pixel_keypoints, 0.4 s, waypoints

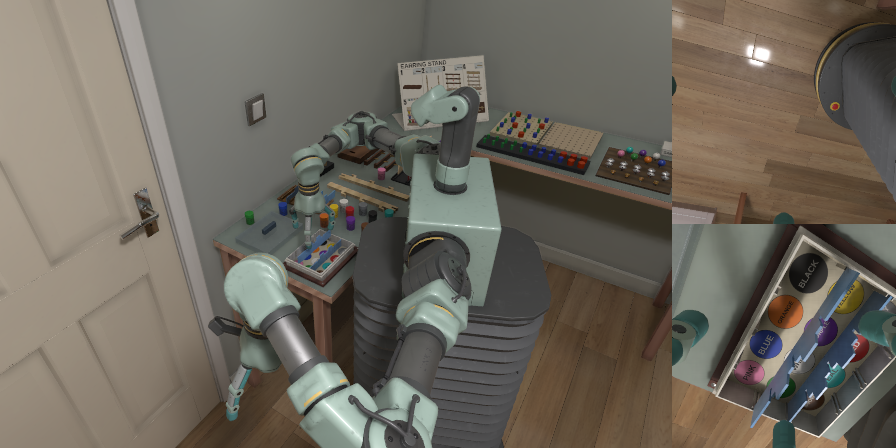R -74 23 1447, 2 80 60, 82 33 -47, 108, tips 0 -62 147, 53 31 147, -54 31 147. L -106 273 810, 2 80 60, -18 -59 79, 142, tips 0 82 147, 71 -41 147, -71 -41 147. Base. Camera 966, -2 -80 -60

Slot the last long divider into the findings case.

R467461501453499502488522499t500500500i500500500m500500500 B500500500
